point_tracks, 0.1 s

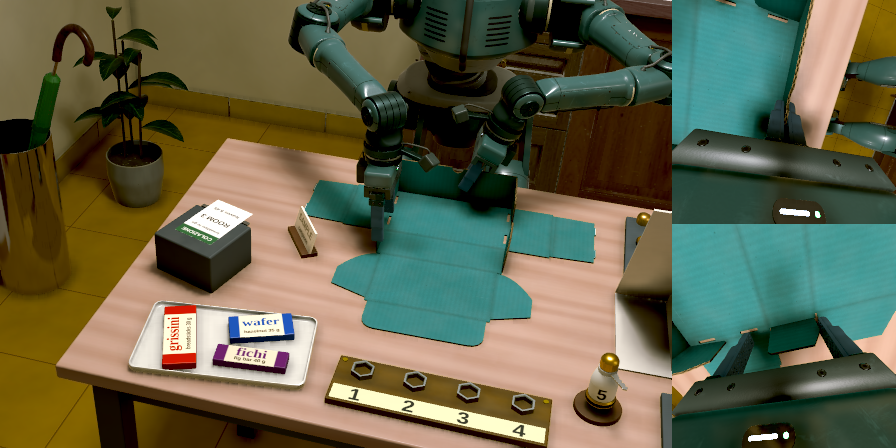R 83 -8 1687, 2 86 52, -23 50 -83, 90. L 245 -78 1792, -40 69 60, 23 -56 80, 3. Base. Camera 977, 4 -83 -56
0: (382.7, 158.4, 1.625)
1: (387.8, 203.5, 1.733)
2: (375.9, 234.6, 1.641)
10: (496.7, 133.7, 1.719)
11: (465.7, 178.3, 1.801)
12: (464.3, 184.6, 1.783)
base: (0.000, 0.000, 0.000)

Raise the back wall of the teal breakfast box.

0: (382.8, 148.6, 1.615)
1: (389.2, 189.3, 1.728)
2: (377.6, 224.4, 1.642)
10: (495.5, 137.8, 1.723)
11: (464.6, 182.1, 1.804)
12: (463.4, 187.8, 1.788)
